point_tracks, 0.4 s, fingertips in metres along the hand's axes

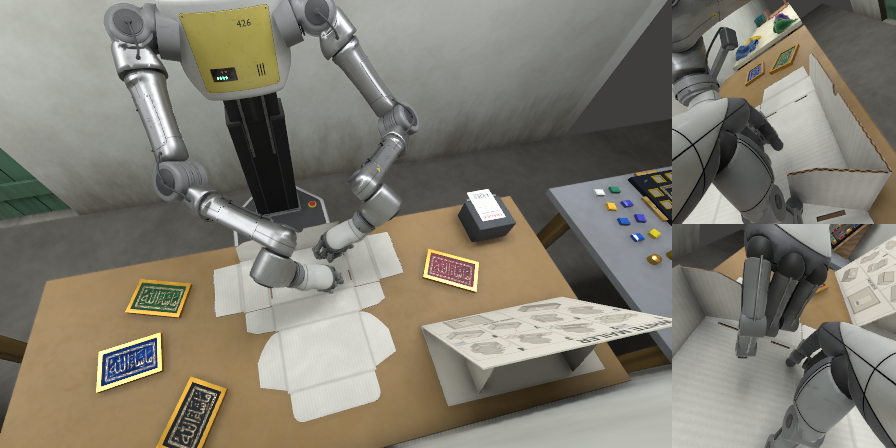R -41 167 922, 0 41 91, 100 -2 1, 70, tips 9 -10 133, 17 107 136, 7 47 80, -10 43 71. L -11 84 934, -13 57 81, 89 -29 35, 39, tips 13 -13 128, 16 -89 129, 6 -47 80, -11 -44 71. Base. Camera 877, 0 -55 -83
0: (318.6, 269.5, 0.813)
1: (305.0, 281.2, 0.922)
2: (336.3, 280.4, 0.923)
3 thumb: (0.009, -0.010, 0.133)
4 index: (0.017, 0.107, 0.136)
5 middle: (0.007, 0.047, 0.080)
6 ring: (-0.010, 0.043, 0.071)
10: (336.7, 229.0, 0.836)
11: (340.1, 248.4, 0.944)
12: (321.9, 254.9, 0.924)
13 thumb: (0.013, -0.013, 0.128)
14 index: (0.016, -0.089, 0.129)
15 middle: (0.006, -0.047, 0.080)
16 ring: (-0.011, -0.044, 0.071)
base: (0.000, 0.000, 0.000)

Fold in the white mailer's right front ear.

0: (306.6, 275.2, 0.775)
1: (295.9, 286.1, 0.885)
2: (325.8, 286.2, 0.884)
3 thumb: (0.009, -0.005, 0.135)
4 index: (0.016, 0.108, 0.136)
5 middle: (0.007, 0.048, 0.080)
6 ring: (-0.010, 0.043, 0.072)
10: (342.2, 221.9, 0.798)
11: (346.6, 243.2, 0.906)
12: (325.8, 252.9, 0.879)
13 thumb: (0.012, -0.005, 0.134)
14 index: (0.016, -0.098, 0.135)
16 ring: (-0.011, -0.044, 0.070)
